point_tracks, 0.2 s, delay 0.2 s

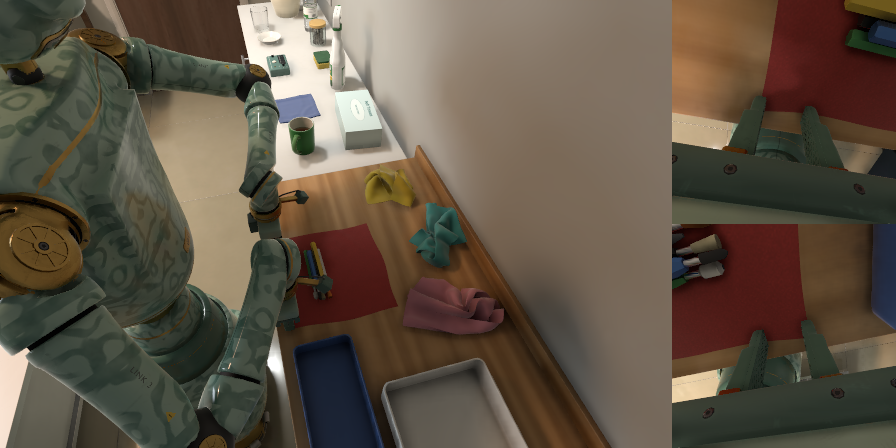R -104 199 819, 1 65 76, 23 74 -63, 35. L -153 52 944, 1 64 77, 22 75 -62, 36. Base. Camera 767, -1 -64 -77
0: (280.3, 286.6, 0.728)
1: (284.9, 304.4, 0.837)
2: (288.8, 327.2, 0.802)
10: (266.1, 211.8, 0.852)
11: (274.5, 252.9, 0.926)
12: (271.8, 235.1, 0.962)
base: (0.000, 0.000, 0.000)

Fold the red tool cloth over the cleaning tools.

0: (280.3, 287.1, 0.731)
1: (285.0, 306.8, 0.837)
2: (288.1, 324.8, 0.809)
10: (266.7, 213.5, 0.852)
11: (274.5, 252.2, 0.931)
12: (272.3, 238.4, 0.958)
